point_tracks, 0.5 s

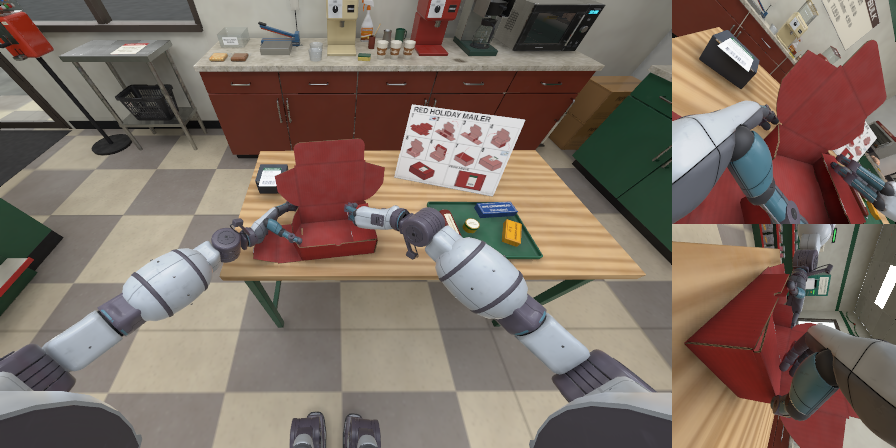R 98 -46 817, -5 -31 95, -100 -4 -7, 46, tips 21 24 153, 30 91 155, 6 91 154. L -122 -6 830, 98 10 20, 8 67 -74, 119, tips 21 32 141, 30 -148 141, 5 -148 142. Base. Head 0 52. Camera 716, 0 -62 -79
0: (369.8, 220.2, 0.703)
1: (372.5, 210.4, 0.819)
2: (353.7, 209.5, 0.814)
3: (0.021, 0.024, 0.153)
4: (0.030, 0.091, 0.155)
5: (0.006, 0.091, 0.154)
10: (265.4, 217.8, 0.806)
11: (299.9, 235.1, 0.778)
12: (301.0, 209.0, 0.881)
13: (0.021, 0.032, 0.141)
14: (0.030, -0.148, 0.141)
15: (0.005, -0.148, 0.142)
base: (0.000, 0.000, 0.000)
head: (0.001, 0.908)

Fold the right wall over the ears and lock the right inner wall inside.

0: (369.7, 219.9, 0.704)
1: (372.5, 210.1, 0.820)
2: (353.6, 209.3, 0.816)
5: (0.005, 0.091, 0.154)
10: (267.0, 219.3, 0.815)
11: (301.2, 236.6, 0.790)
12: (302.0, 208.6, 0.885)
13: (0.006, 0.031, 0.139)
15: (0.005, -0.147, 0.143)
